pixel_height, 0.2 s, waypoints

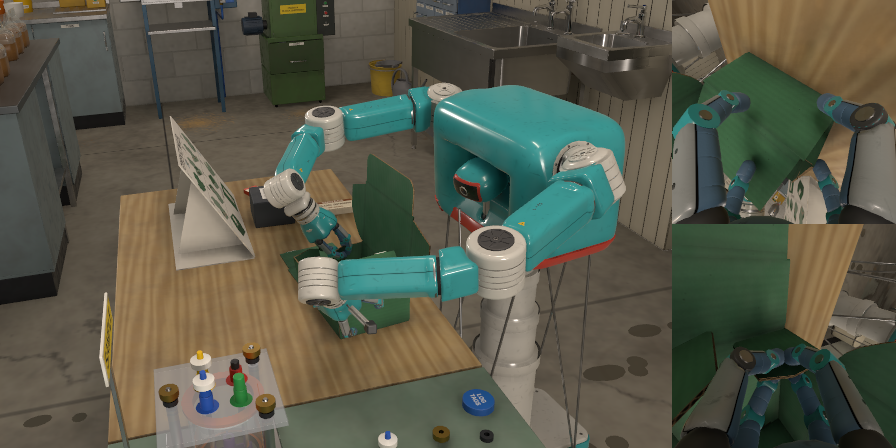R -7 716 1368, 57 81 14, 78 -49 -39, 1, tips 0 -7 121, 7 0 122, 0 7 122, -6 0 122. L 8 697 1105, 26 67 69, -3 73 -69, 85, tips 0 47 123, 48 0 123, 0 -51 121, -51 0 123. Base. Camera 777, -1 43 90, 100 3 0

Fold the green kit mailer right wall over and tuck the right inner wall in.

R343252057500500501499t501521486i461503454m502460450r537503456 L351304081500500499496t500500500i499500500m500503501r507500500 B500500500
